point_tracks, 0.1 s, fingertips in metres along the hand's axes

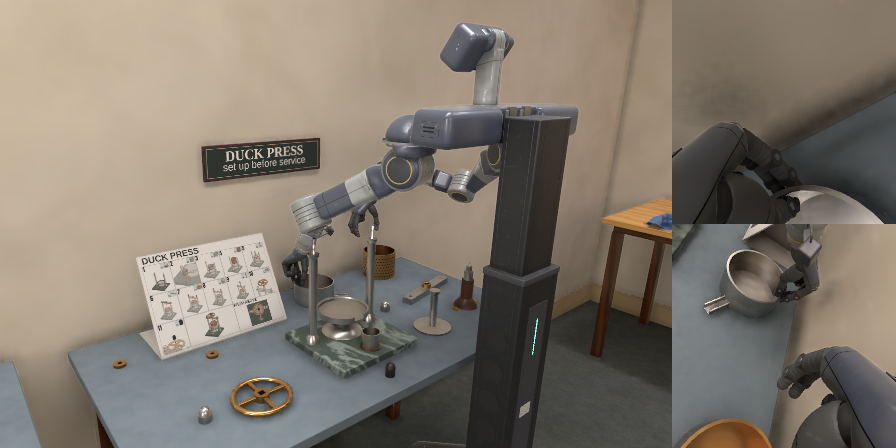R 114 23 1887, 16 93 34, -90 28 -33, 64, tips 15 7 125, 23 87 126, 6 86 125, -10 40 66, -22 39 60. L -123 203 1767, 12 98 16, 72 2 -69, 0, tips 15 -40 124, 24 -51 125, 6 -53 125, -10 -40 62, -21 -39 57. Base. Camera 740, 2 -96 -28
0: (361.2, 199.0, 1.846)
1: (375.5, 226.2, 1.901)
2: (355.6, 232.5, 1.873)
3 thumb: (0.015, 0.007, 0.125)
4 index: (0.023, 0.087, 0.126)
5 middle: (0.006, 0.086, 0.125)
6 ring: (-0.010, 0.040, 0.066)
7 little: (-0.022, 0.039, 0.060)
10: (295.4, 247.8, 1.748)
11: (301.8, 281.6, 1.760)
12: (297.9, 281.0, 1.774)
13 thumb: (0.015, -0.040, 0.124)
14 index: (0.024, -0.051, 0.125)
15 middle: (0.006, -0.053, 0.125)
16 ring: (-0.010, -0.040, 0.062)
17 little: (-0.021, -0.039, 0.057)
base: (0.000, 0.000, 0.000)

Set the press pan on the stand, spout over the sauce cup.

3 thumb: (0.016, 0.007, 0.125)
10: (295.4, 247.3, 1.747)
11: (301.8, 281.0, 1.759)
12: (297.9, 280.4, 1.773)
13 thumb: (0.022, -0.081, 0.099)
14 index: (0.018, -0.031, 0.115)
15 middle: (0.005, -0.033, 0.112)
16 ring: (-0.010, -0.040, 0.059)
17 little: (-0.021, -0.039, 0.055)
